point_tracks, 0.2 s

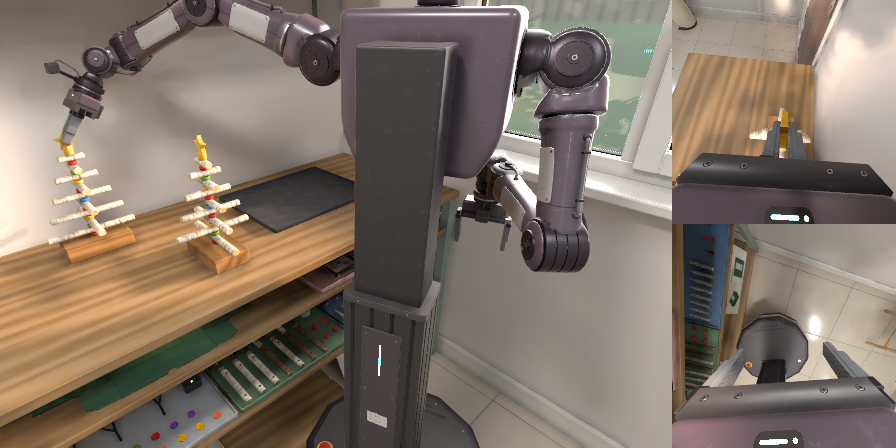R 393 46 1152, 1 89 46, 90 19 -39, 110. L -677 -214 1055, -42 91 2, -68 -33 65, 9. Base. Camera 611, -1 -88 -47
0: (485.2, 199.8, 1.096)
1: (454.5, 234.9, 1.177)
2: (503.6, 244.9, 1.126)
10: (84.6, 93.9, 1.053)
11: (63.5, 136.4, 1.065)
12: (66.6, 138.8, 1.046)
base: (0.000, 0.000, 0.000)

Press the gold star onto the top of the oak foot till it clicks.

0: (485.2, 199.9, 1.096)
1: (454.5, 235.0, 1.177)
2: (503.6, 244.9, 1.126)
10: (84.1, 93.5, 1.052)
11: (60.9, 134.5, 1.077)
12: (68.2, 140.1, 1.032)
